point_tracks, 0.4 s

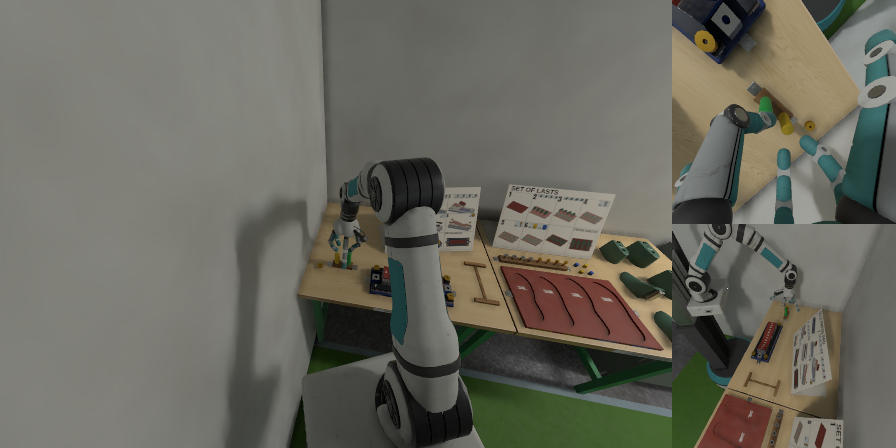R 30 96 916, -10 80 59, -94 -26 20, 41, tips 0 -28 146, 111 -36 130, 17 23 147, -17 23 147, -111 -36 129. Base. Camera 1634, 0 -72 -69
0: (346.0, 222.8, 0.845)
1: (349.4, 248.5, 0.910)
2: (335.2, 244.2, 0.922)
3: (0.000, -0.028, 0.146)
4: (0.111, -0.036, 0.130)
5: (0.017, 0.023, 0.147)
6: (-0.017, 0.023, 0.147)
7: (-0.111, -0.036, 0.129)
base: (0.000, 0.000, 0.000)

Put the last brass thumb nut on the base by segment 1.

0: (323.1, 230.6, 0.864)
1: (327.5, 254.4, 0.933)
2: (314.6, 249.0, 0.948)
3: (0.000, -0.029, 0.146)
4: (0.112, -0.036, 0.129)
7: (-0.112, -0.037, 0.129)
